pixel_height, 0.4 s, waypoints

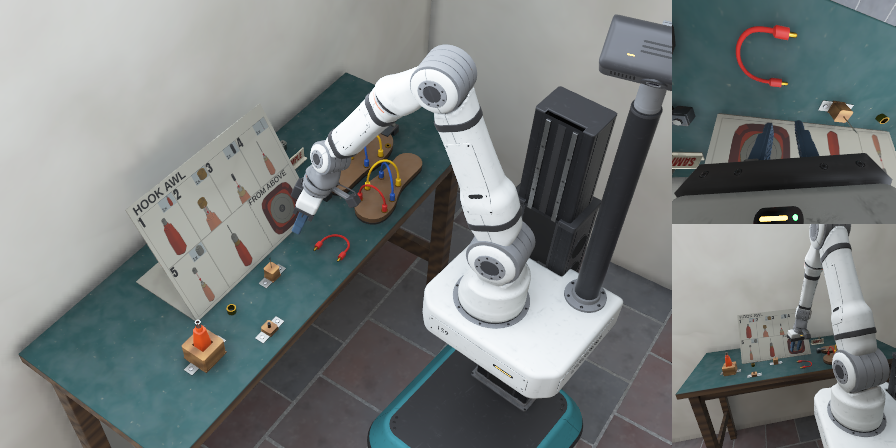R -106 1414 1314, -34 94 1, -30 -10 -95, 30. Base. Camera 1486, -1 73 68, 100 2 0

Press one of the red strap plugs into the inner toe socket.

R305220078463545509500 B500500500
